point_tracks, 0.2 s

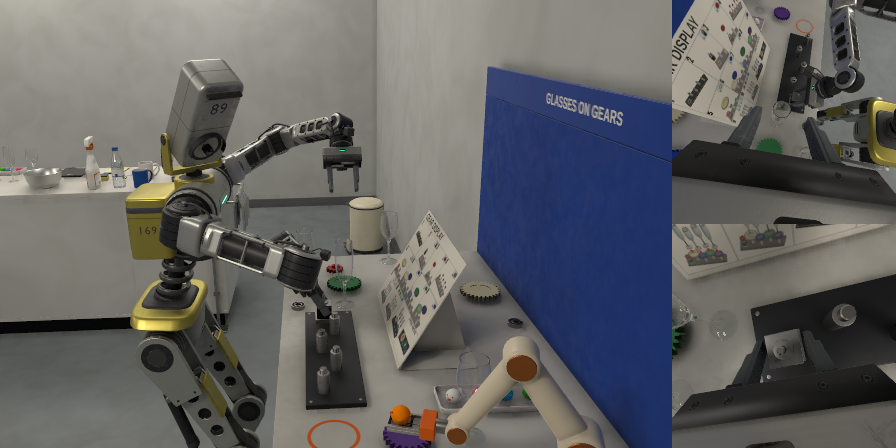R -30 223 1631, 52 81 29, 5 30 -95, 52. L 22 -105 1708, 5 91 -41, -100 4 -4, 60. Base. Camera 769, -2 -95 -31
0: (300.4, 270.6, 1.597)
1: (323.6, 299.6, 1.665)
2: (324.6, 311.1, 1.597)
10: (340.7, 149.6, 1.757)
11: (328.8, 186.5, 1.707)
12: (356.9, 185.6, 1.710)
base: (0.000, 0.000, 0.000)

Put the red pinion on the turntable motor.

0: (300.1, 269.8, 1.596)
1: (323.3, 298.9, 1.664)
2: (324.3, 310.3, 1.596)
10: (340.5, 150.4, 1.760)
11: (328.7, 187.3, 1.710)
12: (356.8, 186.4, 1.713)
